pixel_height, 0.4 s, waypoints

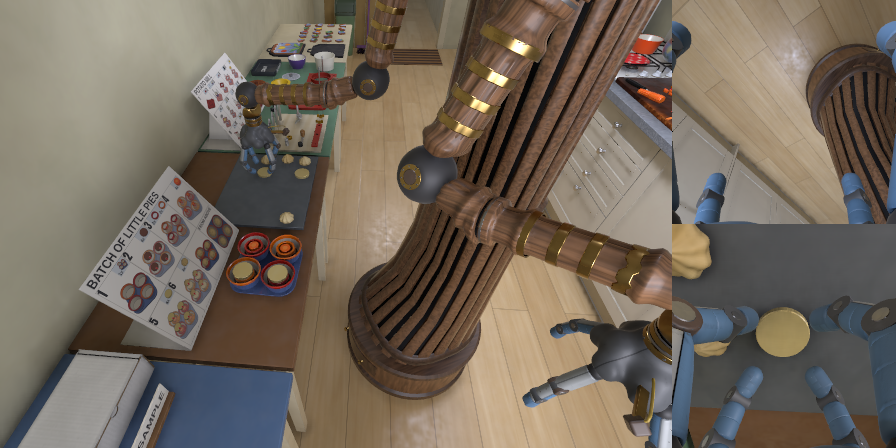R -299 784 1087, 0 100 0, -71 0 -70, 69, tips 0 -44 179, 44 0 179, 0 45 179, -45 0 179. L 431 618 193, 0 100 0, -100 0 -10, 195, tips 0 110 179, 110 0 179, 0 -110 179, -110 0 179. Base. Camera 841, -1 72 70, 100 1 0

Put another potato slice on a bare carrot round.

R263169031500500500501t500500500i500500500m500501500r501500500 L593391223500500500500 B500500500
